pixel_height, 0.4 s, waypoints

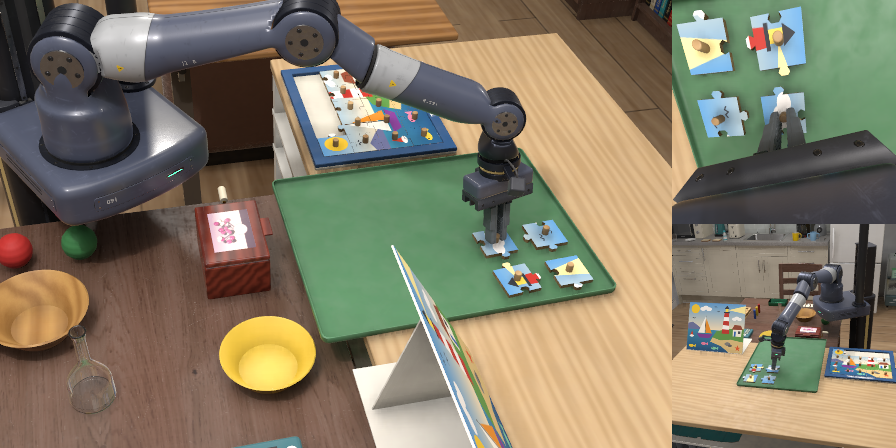R 308 984 1096, 10 98 -18, -89 0 -46, 11. Base. Camera 1011, 2 66 75, 100 -3 0

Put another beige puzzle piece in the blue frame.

R498220057500500500489 B500500500
